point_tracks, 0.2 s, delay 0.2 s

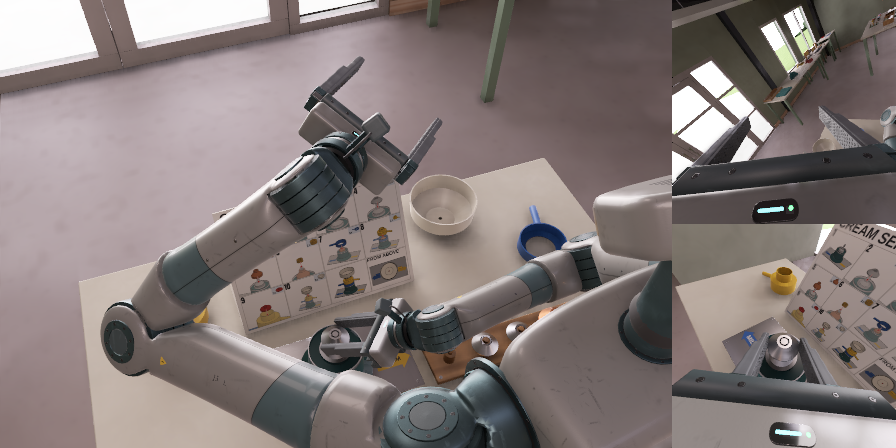R -2 226 1341, -71 16 69, 41 -70 59, 56. L 82 -177 932, 43 -56 71, 78 62 1, 128. Camera 2130, -2 -63 -77
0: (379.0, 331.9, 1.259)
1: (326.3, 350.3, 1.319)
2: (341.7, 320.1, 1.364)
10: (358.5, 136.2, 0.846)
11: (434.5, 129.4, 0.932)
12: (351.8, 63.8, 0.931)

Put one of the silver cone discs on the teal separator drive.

0: (378.6, 339.8, 1.281)
1: (328.0, 355.4, 1.345)
2: (341.2, 329.3, 1.383)
10: (358.5, 136.3, 0.846)
11: (434.3, 129.5, 0.932)
12: (351.7, 63.8, 0.931)
